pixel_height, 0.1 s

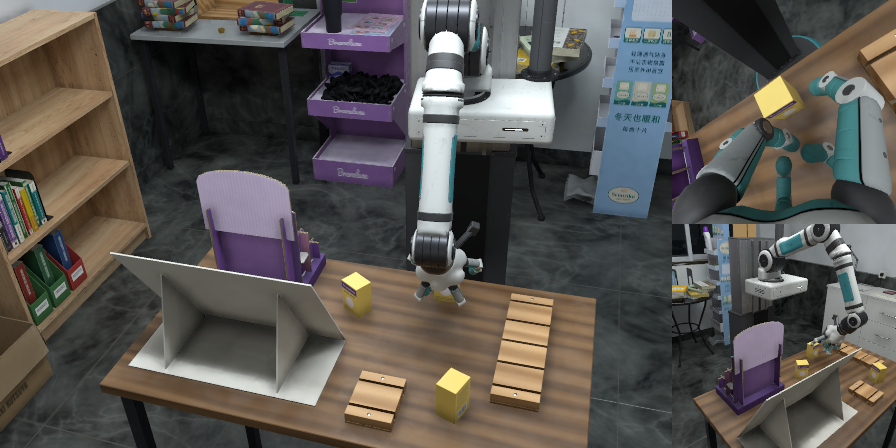R 176 939 1227, 19 75 64, -20 66 -72, 31, tips 0 17 125, 55 -17 147, 16 22 108, -16 21 108, -55 -17 147. Base. Camera 1035, -3 54 84, 100 6 0

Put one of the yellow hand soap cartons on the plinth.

R445275092500501500501t500500500i500500500m500500500r500500500l500500500 B500500500
